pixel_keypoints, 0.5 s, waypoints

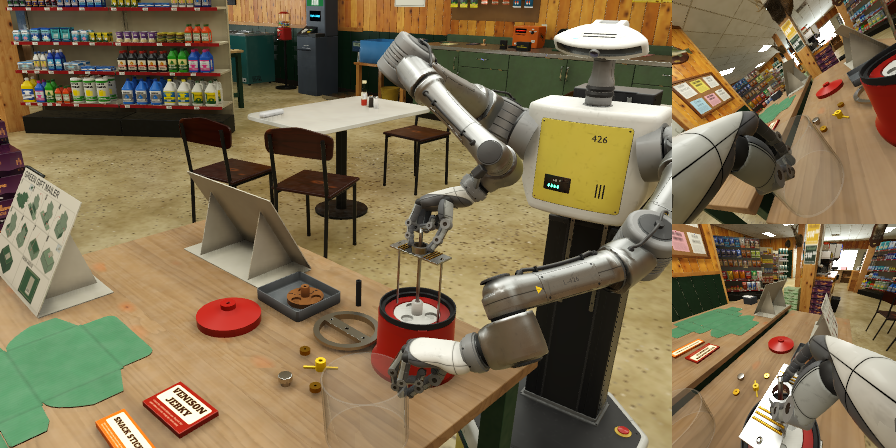R 182 41 1229, -35 94 -7, -77 -24 59, 19, tips 15 26 134, 16 74 135, 7 49 68, -12 46 60. L 128 296 1032, -34 82 46, 88 45 -15, 0, tips 17 -43 133, 26 -58 135, 7 -56 135, -11 -47 60. Base. Camera 794, 0 -93 -37

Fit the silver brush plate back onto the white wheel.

R600504525586583529577579521t497520494i503480494m500499500r500500500 L598671500575747500565739500t496462479i495522488m498523483r500501500
